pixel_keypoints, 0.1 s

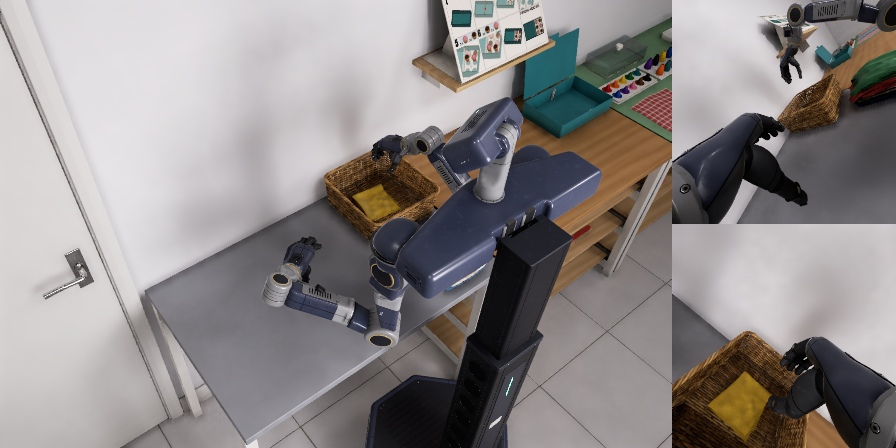R 155 -196 2041, -14 56 82, -69 -65 33, 49, tips 15 15 125, 21 79 126, 4 79 125, -12 79 122, -28 82 110. L -71 115 1822, 17 25 95, -28 94 -20, 96, tips 15 9 124, 21 -103 125, 4 -103 126, -12 -104 122, -27 -100 104. Base. Camera 2389, 0 -69 -73

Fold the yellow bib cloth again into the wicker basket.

R554377492558430489534397496t500477499i500523500m500523500r500521500l500519495 L466545500469584500480531499t500500500i500500500m500500500r500500500l500499499 B500500500
